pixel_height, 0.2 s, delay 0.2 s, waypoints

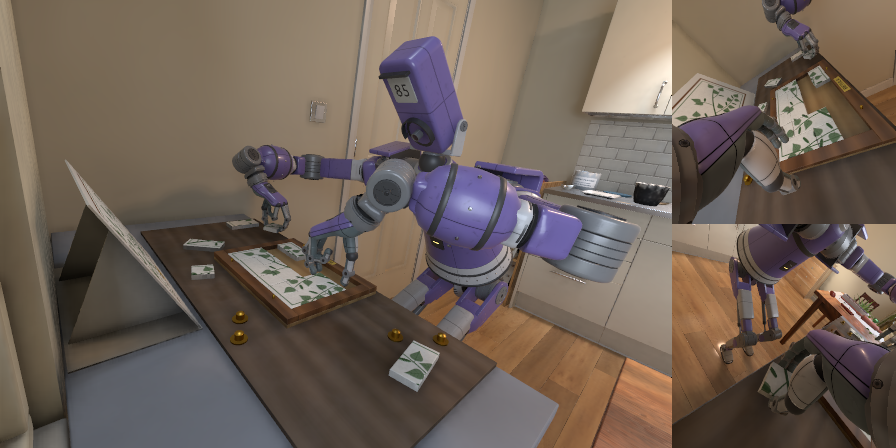R -163 330 979, 0 100 0, 92 0 -39, 45, tips 15 17 125, 24 76 125, 7 77 125, -10 41 57. L 20 273 559, 0 100 0, 81 0 -59, 53, tips 15 -13 125, 24 -81 125, 6 -81 125, -10 -40 66. Base. Camera 383, 3 30 95, 99 -11 0

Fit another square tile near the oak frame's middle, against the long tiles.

R275221067500501500485t501512498i499493499m500494499r500502498 L329272110500500500501t499500500i500501500r500500500 B500500500
